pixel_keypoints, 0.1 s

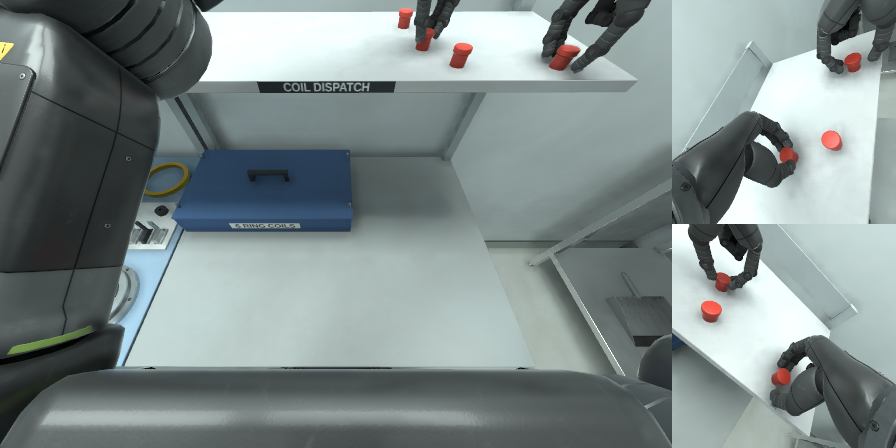R 337 -248 325, 1 55 83, -14 -83 55, 36, tips 15 21 124, 24 72 125, 6 73 125, -10 40 66, -21 39 60. L 147 -312 358, 0 55 84, -71 59 -39, 17, tips 15 -31 124, 24 -62 125, 7 -64 125, -10 -43 56, -22 -42 51. Base. Head 0 54. Camera 575, 0 -55 -83

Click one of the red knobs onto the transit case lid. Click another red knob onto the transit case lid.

R833092499746257495716232503t500500500m500500500l500500500 L626086500587211508594206492t501478492i498511496m499513494r500500500l501501501 B500500500 E500500
